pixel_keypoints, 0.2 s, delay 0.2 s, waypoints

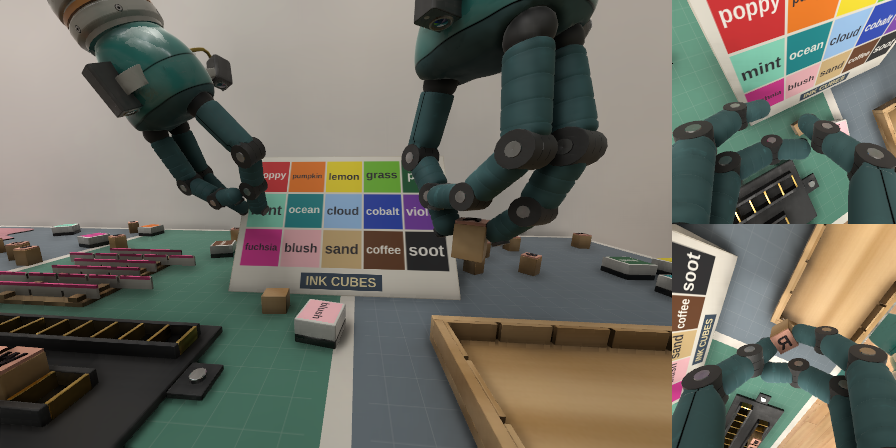R 83 -4 157, -1 98 19, 41 18 -89, 0, tips 0 -14 145, 12 15 146, -12 -11 127. L -96 -21 248, 41 80 43, 82 -12 -56, 7, tips 0 21 146, 12 -20 147, -12 13 126. Base. Camera 126, 0 -98 -19

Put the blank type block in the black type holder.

R652166500615485501643492501t500509496i500492498m500499501 L298377538396540392395539422t500500500i500501500m500500500 B499500500
